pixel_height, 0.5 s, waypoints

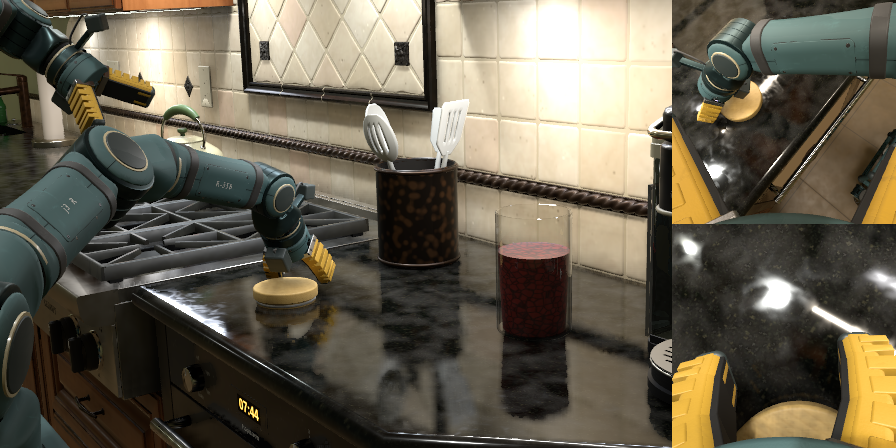R -76 411 1516, 20 80 57, 94 0 -33, 58. L -303 133 1382, 75 64 -18, -40 23 -89, 87. Camera 439, -1 22 98, 100 5 0

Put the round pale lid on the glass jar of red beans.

R285285026500500500499 L125114306500500500501
